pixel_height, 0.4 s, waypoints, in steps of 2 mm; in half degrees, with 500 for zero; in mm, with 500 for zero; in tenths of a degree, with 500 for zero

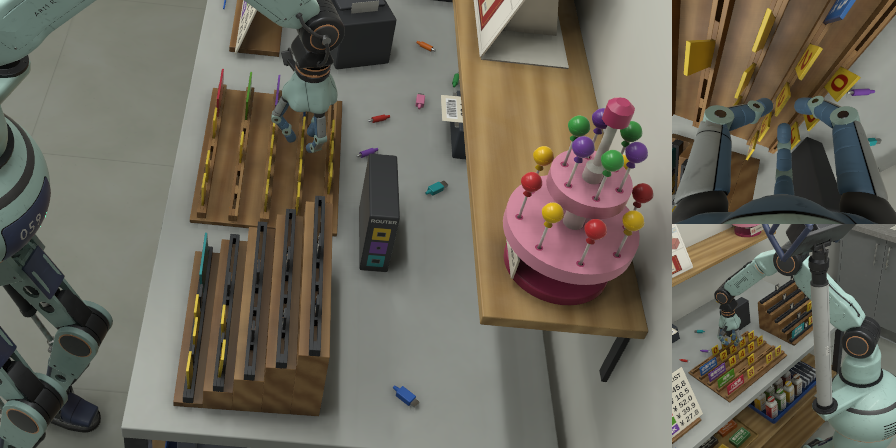R 77 1222 1339, 0 100 1, 100 0 -3, 30, tips 0 -23 146, 20 11 147, -20 12 147. Base. Camera 2132, 8 73 68, 99 -11 0

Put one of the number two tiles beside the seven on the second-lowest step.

R304143446500500500490t500505501i494497500m506496500
